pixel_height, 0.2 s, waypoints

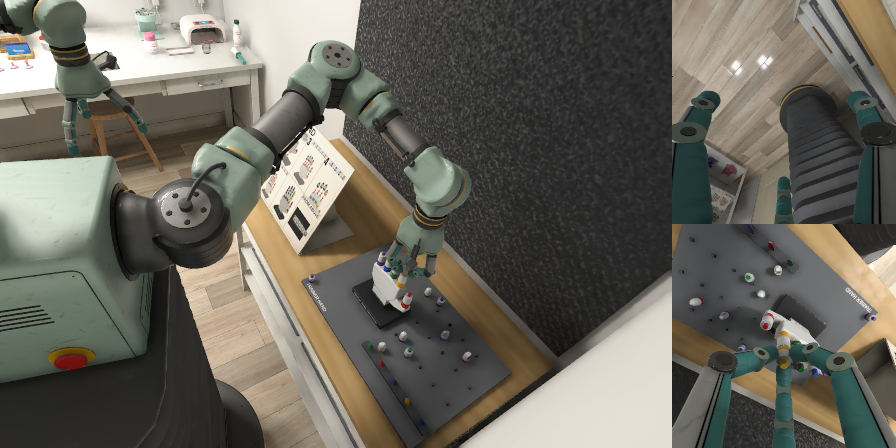R 222 620 486, -1 100 -1, -60 0 80, 14, tips 0 -16 145, 13 8 146, -12 7 145. L -469 483 708, 0 100 0, 96 0 27, 142, tips 0 82 147, 71 -41 147, -71 -41 147. Base. Camera 820, 8 71 70, 99 -11 0

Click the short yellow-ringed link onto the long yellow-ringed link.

R406266203500500500505t500497499i503502499m497502499 L101128337500500500500 B500500500
